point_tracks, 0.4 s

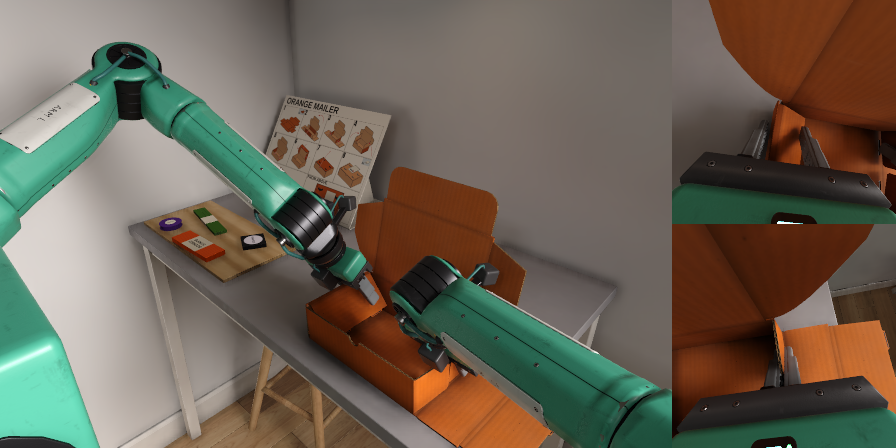R 189 215 698, 37 63 68, 69 31 -66, 2. L 45 123 830, 46 62 63, 67 22 -71, 46. Base. Camera 525, -2 -90 -44
0: (442.4, 326.7, 0.616)
1: (452.7, 360.2, 0.705)
2: (465.5, 367.8, 0.691)
10: (328.5, 252.4, 0.755)
11: (373.1, 297.2, 0.807)
12: (347.2, 285.3, 0.854)
base: (0.000, 0.000, 0.000)

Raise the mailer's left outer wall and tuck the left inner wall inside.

0: (442.6, 333.6, 0.621)
1: (453.7, 366.6, 0.710)
2: (464.9, 373.4, 0.697)
10: (334.2, 261.0, 0.752)
11: (373.7, 302.8, 0.816)
12: (349.0, 287.6, 0.858)
